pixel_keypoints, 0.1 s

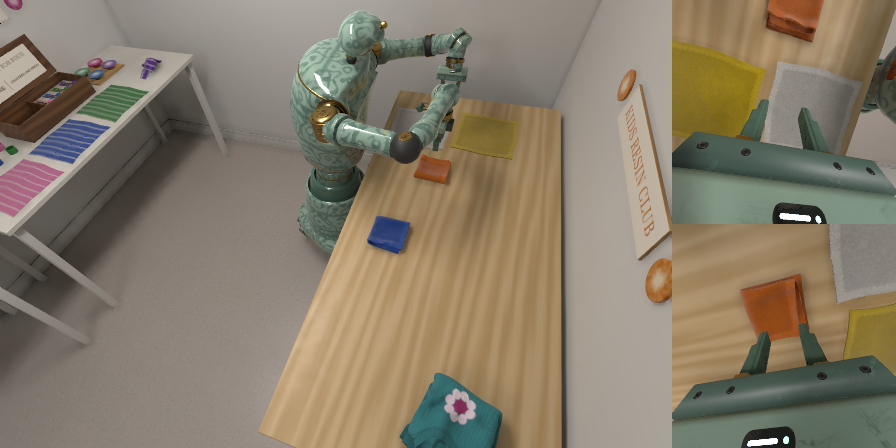R 387 -307 1398, 9 60 80, 38 -76 53, 40. L 450 -507 1478, -4 82 57, -94 -22 26, 43. Base. Camera 1894, -8 -60 -80

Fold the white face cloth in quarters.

R604340500598387500601372500 L616265500602310500617313500 B475499499
